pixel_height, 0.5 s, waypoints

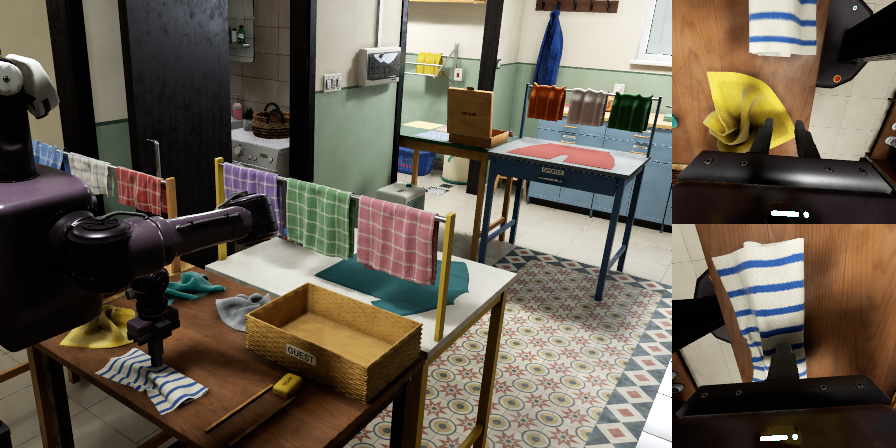R -395 792 1206, 0 100 0, 60 0 80, 0. L -601 737 1320, 1 100 0, -61 0 -79, 31. Base. Camera 839, 1 34 94, 100 -3 0

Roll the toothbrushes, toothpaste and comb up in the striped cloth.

R162363049501500500540 L094320090500500500519 B500500500
